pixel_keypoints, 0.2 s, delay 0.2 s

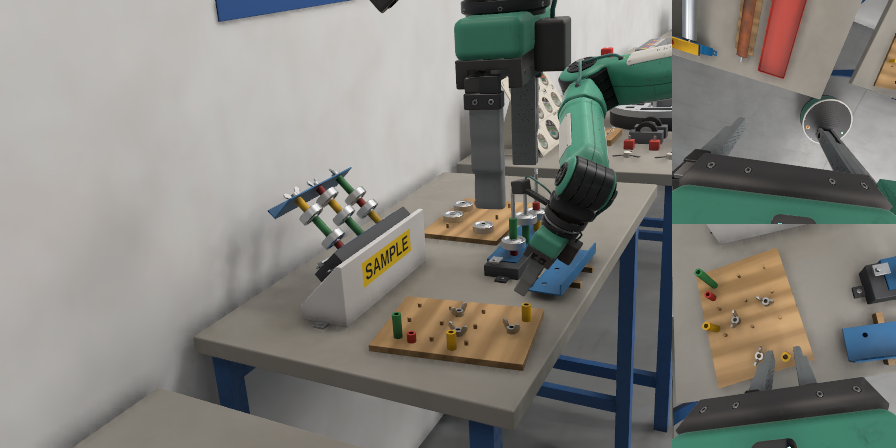R 326 101 1244, -30 79 53, 53 -32 78, 28. L 137 -43 573, 10 94 32, 43 -33 84, 110. Base. Camera 611, -10 -94 -32

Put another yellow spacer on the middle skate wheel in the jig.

R720538511683627511692610510 L667184499 B500500500
